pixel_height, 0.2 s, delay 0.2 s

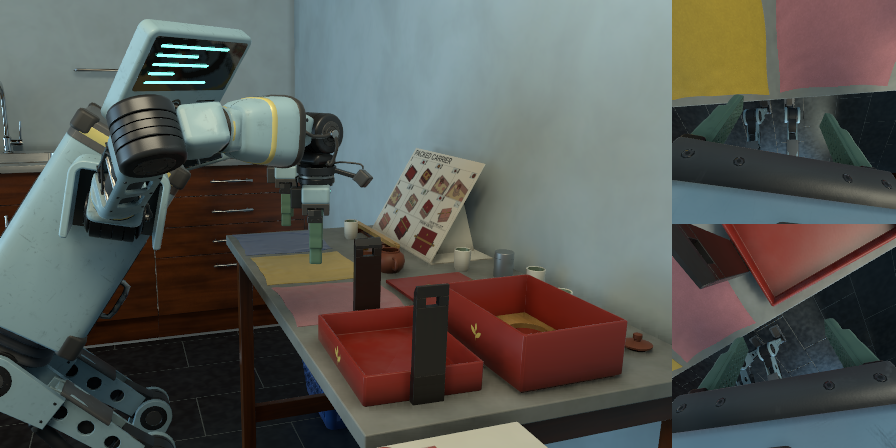R -33 297 1107, 0 100 0, 0 0 -100, 92. L -108 303 1425, 0 100 0, 1 0 -100, 92. Base. Camera 479, 0 22 98, 100 -1 0

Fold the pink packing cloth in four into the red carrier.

R322246178501533500489 L296218168500533500489
